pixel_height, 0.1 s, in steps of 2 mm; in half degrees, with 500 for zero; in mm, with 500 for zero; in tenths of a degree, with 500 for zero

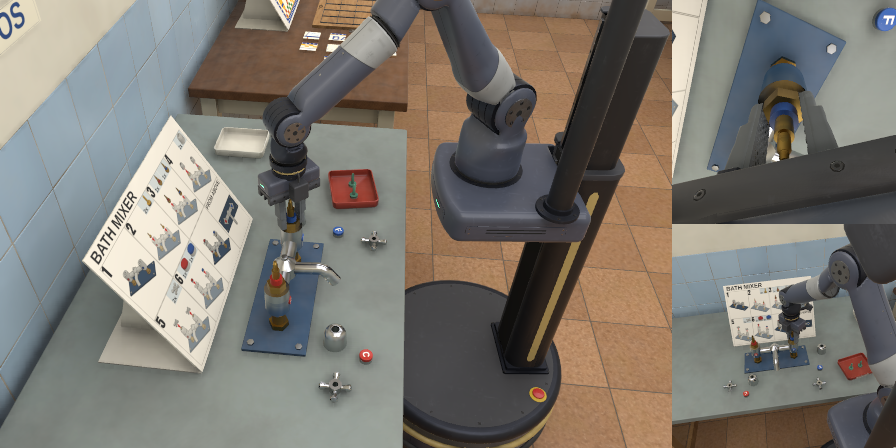R -73 785 901, 0 100 0, 82 0 57, 29. Base. Camera 1732, 1 66 75, 100 -2 0

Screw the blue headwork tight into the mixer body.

R290218473501538501471 B500500500
